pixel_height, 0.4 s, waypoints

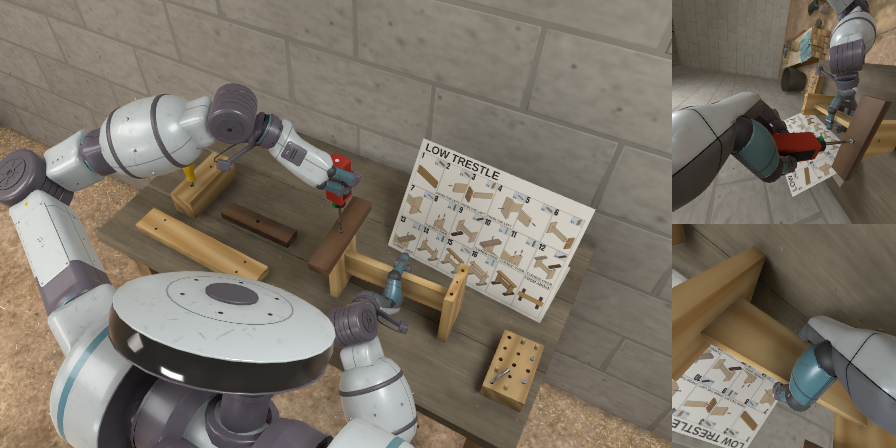R 112 1123 805, 44 -16 88, 7 99 15, 25, tips 22 29 150, 29 81 151, 6 66 151. L -35 837 830, 48 72 49, -70 -1 71, 35, tips 25 -31 152, 32 -87 155, 6 -85 155. Base. Camera 1222, -3 77 64, 100 4 0

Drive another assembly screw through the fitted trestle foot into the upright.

R404264099500499500484t503543485i500485496m501491496 L337175380500503500485t500453480i498535486m500519492
